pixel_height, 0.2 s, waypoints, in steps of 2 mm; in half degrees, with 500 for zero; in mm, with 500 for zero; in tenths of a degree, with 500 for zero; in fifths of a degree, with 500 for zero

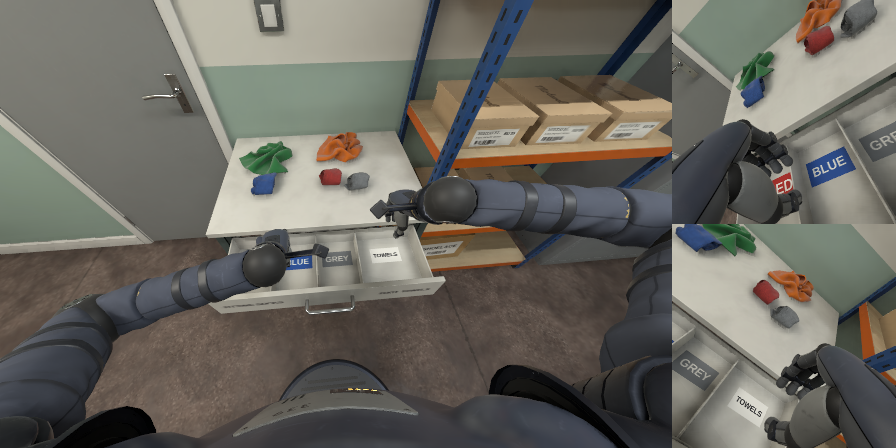R 144 444 343, 0 100 0, -14 0 99, 35, tips 15 22 124, 21 72 125, 4 71 125, -13 72 122, -27 74 109. L -136 535 308, -2 99 10, 22 10 -97, 28, tips 15 -26 125, 21 -68 125, 4 -68 125, -13 -68 122, -27 -70 109. Base. Head -5 52. Camera 1406, 0 79 62, 100 0 0

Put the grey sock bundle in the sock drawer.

R393224481500500500501t500500500i500501500m500501500r500500500l499500500 L273239445500500500501t500500499i499500499m500500499r500500500l500500500 B501500500 E500500
